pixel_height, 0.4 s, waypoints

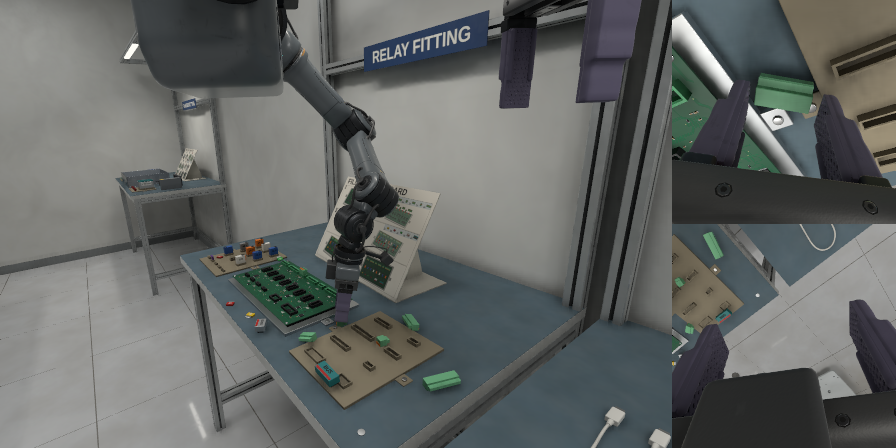R 194 -19 339, 0 100 0, 13 0 -99, 94. L -3 415 730, -16 99 -1, -1 -2 -100, 50. Base. Camera 443, -1 28 96, 100 4 0

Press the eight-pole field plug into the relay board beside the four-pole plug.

R549091462 L340312018500500500460 B500500499
